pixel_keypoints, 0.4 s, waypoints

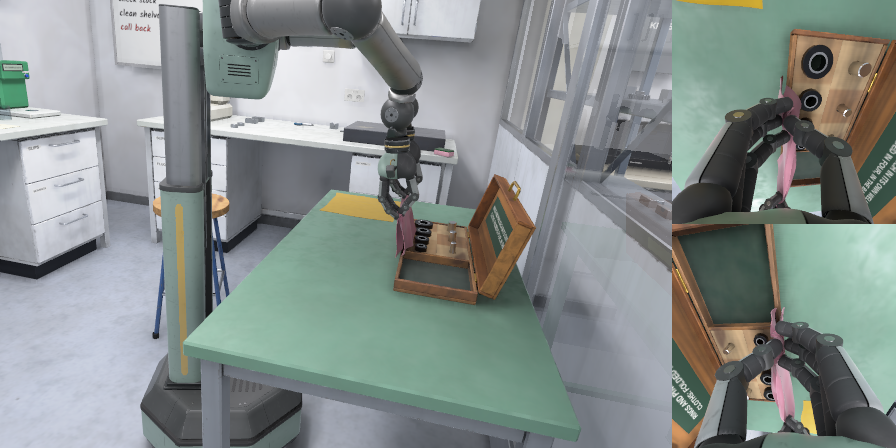R 151 -33 1100, 4 95 31, -97 -3 23, 0, tips 0 -11 144, 23 0 145, 0 7 146, -23 -3 145. L 195 -94 1281, 4 95 31, 97 3 -23, 0, tips 0 9 143, 23 0 145, 0 -9 146, -23 3 145. Base. Camera 465, 8 -94 -33

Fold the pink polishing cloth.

R531426525542494520534495521t500507497i500501500m500495498r500499499 L542404522549464518545465517t500496498i500500500m500503499r500501499 B500500500
